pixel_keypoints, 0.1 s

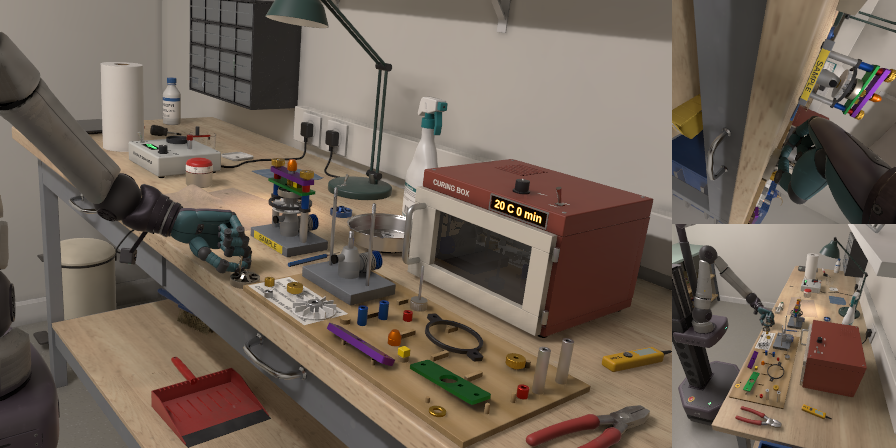R -150 74 1159, 68 59 -44, 62 -14 77, 0, tips 18 38 106, 19 52 108, 6 45 63, -10 43 56, -22 42 51. Base. Camera 456, 7 -95 -31

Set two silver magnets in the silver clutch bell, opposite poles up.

R365500498403568499412565499t500505498i501495497m500500500r500500500l501499501
